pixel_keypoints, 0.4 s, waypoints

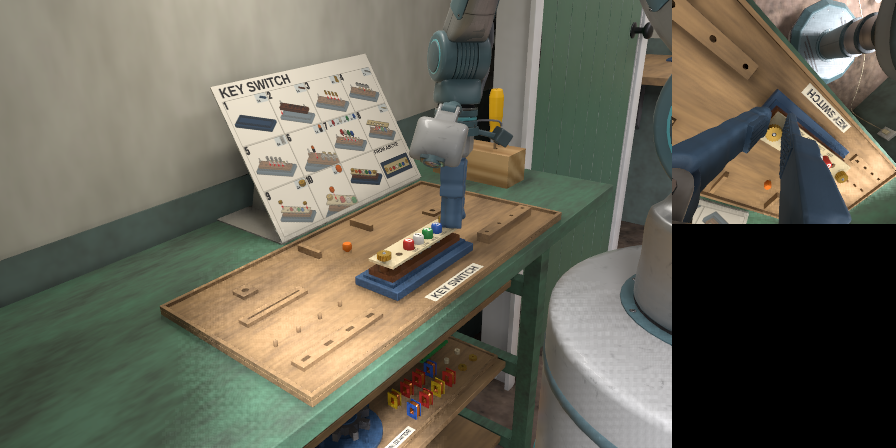R 183 -7 926, 1 97 24, -30 23 -92, 18. Camera 442, -6 -91 -40

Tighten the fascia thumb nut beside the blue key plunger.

R617380501615488506610498496
